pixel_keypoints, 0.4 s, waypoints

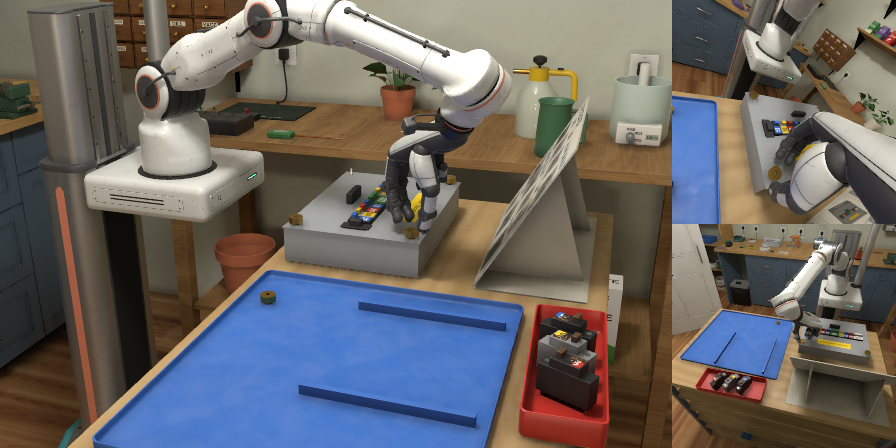R 136 -12 1371, 1 93 36, -47 -32 83, 40, tips 20 36 176, 33 97 178, 9 97 178, -14 57 89, -31 56 81. Base. Camera 599, -2 -93 -36

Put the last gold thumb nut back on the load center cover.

R576380495585487494564471497t501500500i501500500m500500500r500500505l500500503 B500500500
